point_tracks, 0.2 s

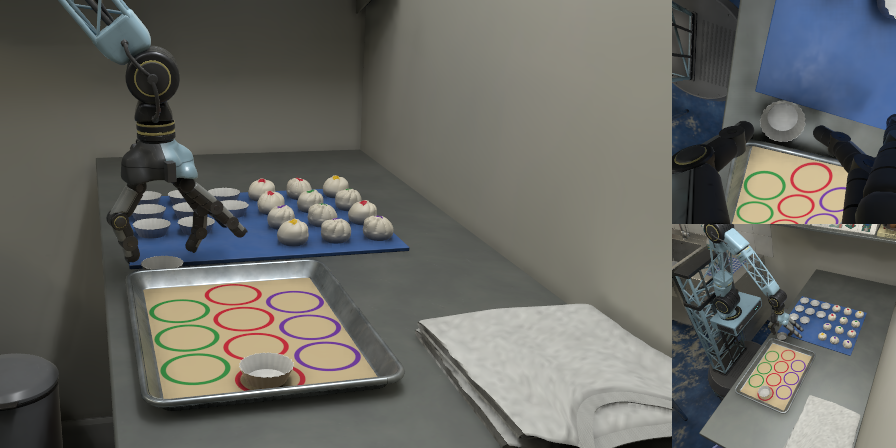R -284 33 1433, -1 95 31, 86 -15 48, 78, tips 0 -52 176, 30 124 157, 0 50 178, -30 125 157. Base. Camera 523, 3 -95 -30
0: (157.5, 172.2, 1.396)
1: (132.4, 248.0, 1.410)
2: (190.0, 238.2, 1.457)
3: (0.000, -0.052, 0.176)
4: (0.030, 0.124, 0.157)
5: (0.000, 0.050, 0.178)
6: (-0.030, 0.125, 0.157)
base: (0.000, 0.000, 0.000)

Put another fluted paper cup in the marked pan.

0: (157.2, 183.4, 1.400)
1: (133.3, 258.7, 1.415)
2: (189.0, 248.8, 1.461)
3: (0.000, -0.051, 0.176)
4: (0.030, 0.123, 0.158)
5: (0.000, 0.048, 0.178)
6: (-0.030, 0.124, 0.158)
